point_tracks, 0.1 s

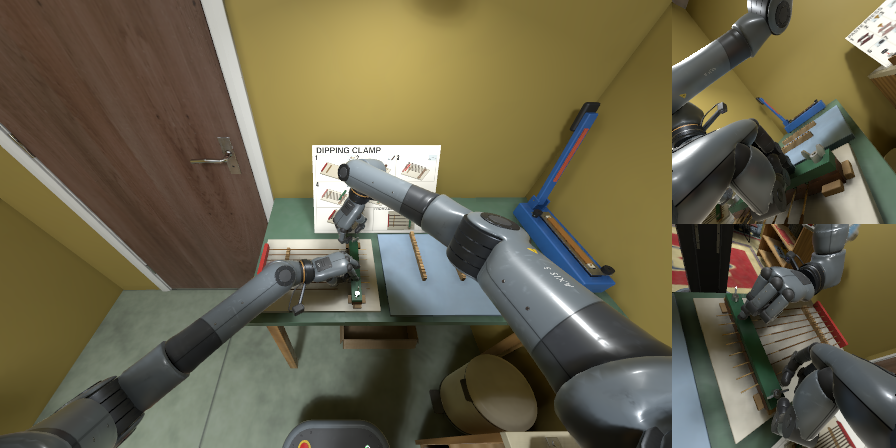R 56 37 770, 22 57 80, -82 54 -16, 6, tips 18 30 107, 25 62 109, 6 44 74, -13 40 67. L 51 152 679, 58 40 71, -75 61 26, 0, tips 23 -44 81, 24 -50 125, 6 -44 75, -13 -40 67. Base. Head 0 46. Camera 649, 0 -69 -73
0: (345.3, 212.1, 0.675)
1: (355.3, 232.1, 0.772)
2: (348.8, 236.5, 0.768)
3: (0.018, 0.030, 0.107)
4: (0.025, 0.062, 0.109)
5: (0.006, 0.044, 0.074)
6: (-0.013, 0.040, 0.067)
10: (327.9, 264.3, 0.593)
11: (350.2, 277.8, 0.681)
12: (355.6, 274.0, 0.676)
13: (0.023, -0.044, 0.081)
14: (0.024, -0.050, 0.125)
15: (0.006, -0.044, 0.075)
16: (-0.013, -0.040, 0.067)
base: (0.000, 0.000, 0.000)
head: (0.001, 0.798)

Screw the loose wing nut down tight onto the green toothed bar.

0: (345.8, 213.0, 0.684)
1: (354.9, 233.5, 0.780)
2: (349.0, 237.3, 0.776)
3: (0.018, 0.032, 0.107)
4: (0.025, 0.060, 0.108)
6: (-0.013, 0.040, 0.065)
10: (328.0, 265.4, 0.598)
11: (349.9, 278.9, 0.686)
12: (355.2, 275.2, 0.681)
13: (0.023, -0.044, 0.080)
14: (0.024, -0.048, 0.124)
